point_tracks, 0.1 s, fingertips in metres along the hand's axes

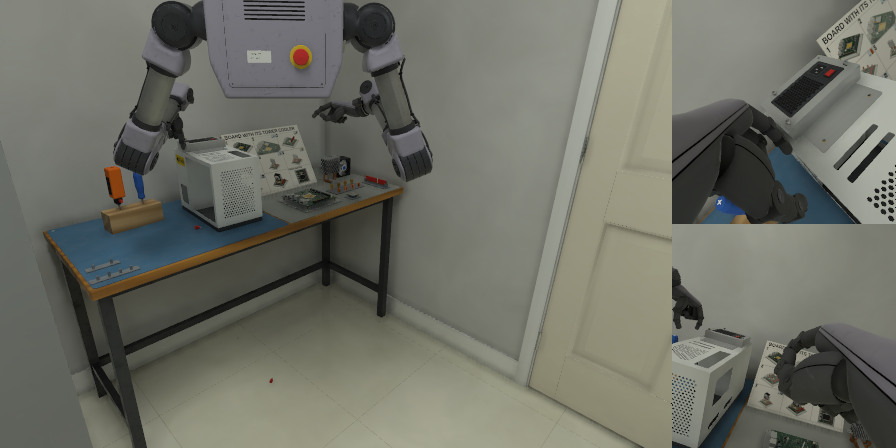R -37 -338 1446, -61 70 36, -53 -71 47, 0, tips 33 78 95, 26 110 121, 5 40 64, -11 38 58, -27 36 55. L -547 -283 1473, 16 91 39, 41 30 -86, 28, tips 15 -16 124, 23 -76 126, 5 -43 74, -11 -40 66, -27 -38 59. Base. Camera 1353, 1 -92 -38
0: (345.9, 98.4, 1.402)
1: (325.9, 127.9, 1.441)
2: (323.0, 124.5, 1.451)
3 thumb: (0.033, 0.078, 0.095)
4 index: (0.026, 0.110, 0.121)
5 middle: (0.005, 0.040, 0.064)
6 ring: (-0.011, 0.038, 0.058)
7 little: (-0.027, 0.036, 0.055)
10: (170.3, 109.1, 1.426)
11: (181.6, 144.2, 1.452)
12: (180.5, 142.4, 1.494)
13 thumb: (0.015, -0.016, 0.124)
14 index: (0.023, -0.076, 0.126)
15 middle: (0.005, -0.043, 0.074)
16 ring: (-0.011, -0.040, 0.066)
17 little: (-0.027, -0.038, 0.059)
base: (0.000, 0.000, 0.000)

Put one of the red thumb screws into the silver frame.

7 little: (-0.027, 0.035, 0.055)
10: (166.1, 126.8, 1.410)
11: (182.5, 160.1, 1.441)
12: (181.7, 158.7, 1.474)
13 thumb: (0.015, -0.023, 0.124)
14 index: (0.022, -0.068, 0.126)
